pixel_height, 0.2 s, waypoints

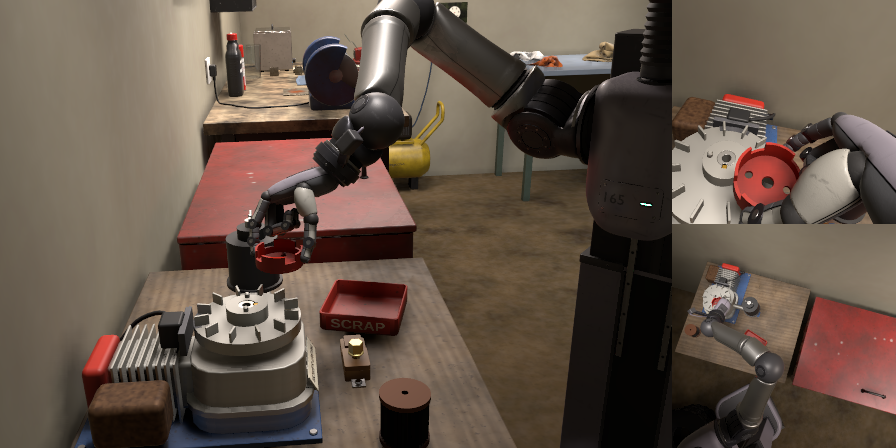R -79 317 755, -17 86 -48, -94 0 33, 37, tips 12 4 105, 13 71 105, 5 38 53, -8 36 47. Base. Camera 502, -1 35 94, 100 3 0

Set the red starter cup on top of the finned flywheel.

R253267177499477500484t501512500i501489499m500500500r500500500 B500500500
